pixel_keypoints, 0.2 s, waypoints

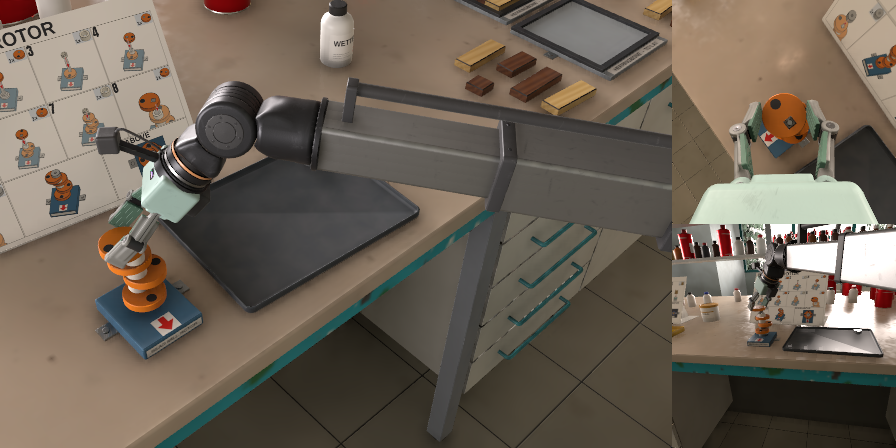R -272 17 982, -67 60 44, -14 -68 72, 56. Base. Camera 1746, 4 -73 -69

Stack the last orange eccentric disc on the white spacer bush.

R341443509285557512288502505 B500500500
